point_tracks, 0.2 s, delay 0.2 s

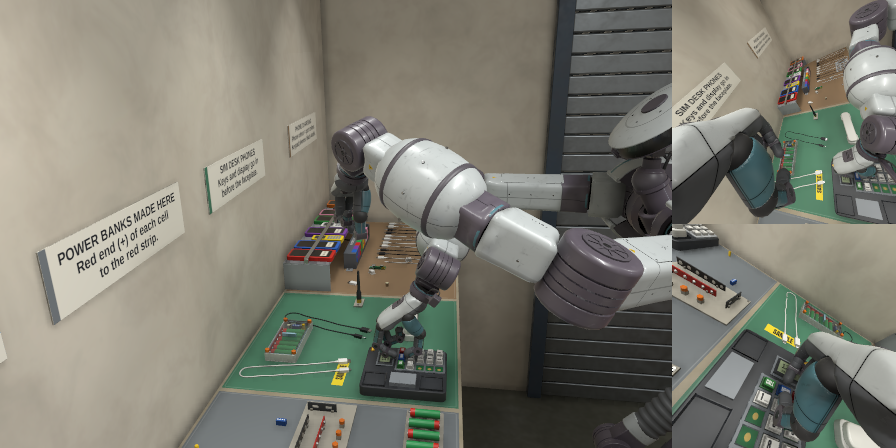R 162 331 1336, 17 95 26, -95 9 31, 7, tips 24 38 133, 27 75 135, 9 56 78. L 38 27 1167, 4 95 31, 31 28 -91, 10, tips 24 -37 133, 26 -80 136, 9 -55 93. Base. Camera 773, -4 -95 -31
0: (393.1, 312.2, 1.305)
1: (405.2, 356.0, 1.332)
2: (394.6, 356.1, 1.340)
3: (0.024, 0.038, 0.133)
4: (0.027, 0.075, 0.135)
5: (0.009, 0.056, 0.078)
10: (350.6, 181.7, 1.130)
11: (354.8, 237.5, 1.154)
12: (350.0, 233.3, 1.181)
13: (0.024, -0.037, 0.133)
14: (0.026, -0.080, 0.136)
15: (0.009, -0.055, 0.093)
base: (0.000, 0.000, 0.000)

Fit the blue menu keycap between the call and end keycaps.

0: (393.1, 305.3, 1.306)
1: (405.3, 349.1, 1.333)
2: (394.5, 349.2, 1.341)
4: (0.026, 0.077, 0.135)
10: (350.5, 181.8, 1.130)
11: (354.7, 237.5, 1.154)
12: (350.0, 233.4, 1.181)
14: (0.026, -0.080, 0.135)
15: (0.009, -0.054, 0.092)
